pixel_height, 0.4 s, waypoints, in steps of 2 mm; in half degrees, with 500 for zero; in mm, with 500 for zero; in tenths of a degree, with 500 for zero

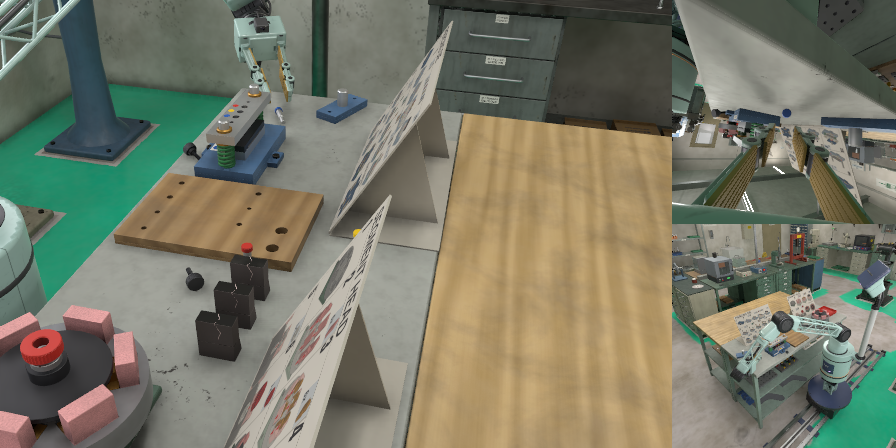R -124 612 1459, 27 30 -92, 96 0 28, 36. Base. Camera 1515, 1 56 83, 100 -2 0

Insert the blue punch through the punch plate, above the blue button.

R276102437500499500500
